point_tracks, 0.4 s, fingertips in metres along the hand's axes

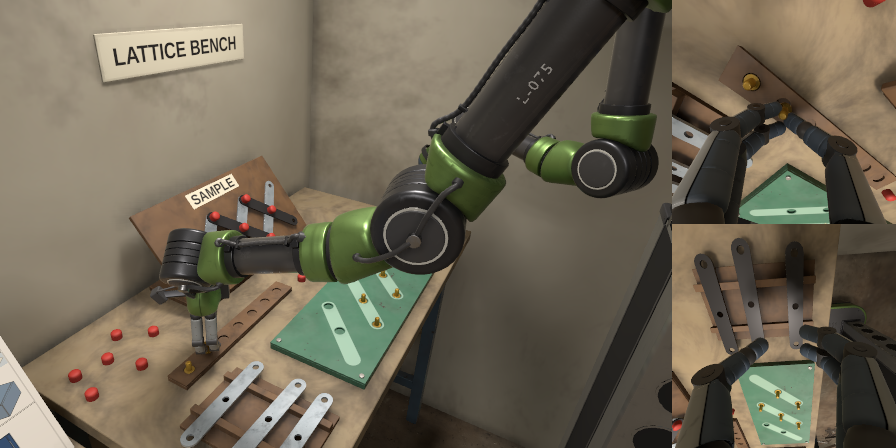R 249 -58 1179, -4 88 47, 90 24 -38, 34, tips 0 -26 145, 12 25 146, -12 25 146. L -230 215 816, -4 88 47, -11 -47 87, 0, tips 0 8 145, 12 -11 147, -12 -4 145. Base. Camera 613, 5 -88 -47
0: (435.9, 157.8, 1.123)
1: (419.4, 198.8, 1.189)
2: (439.3, 203.3, 1.169)
3 thumb: (0.000, -0.026, 0.145)
4 index: (0.012, 0.025, 0.146)
5 middle: (-0.012, 0.025, 0.146)
10: (202.8, 287.2, 0.760)
11: (209.8, 336.7, 0.825)
12: (208.4, 344.4, 0.808)
13 thumb: (0.000, 0.008, 0.145)
14 index: (0.012, -0.011, 0.147)
15 middle: (-0.012, -0.004, 0.145)
base: (0.000, 0.000, 0.000)

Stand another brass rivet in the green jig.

0: (436.0, 157.8, 1.123)
1: (419.4, 198.7, 1.190)
2: (439.5, 203.3, 1.169)
10: (238.7, 264.6, 0.781)
11: (242.9, 314.6, 0.847)
12: (242.2, 321.7, 0.829)
13 thumb: (0.000, 0.002, 0.141)
14 index: (0.012, -0.001, 0.143)
15 middle: (-0.012, -0.001, 0.144)
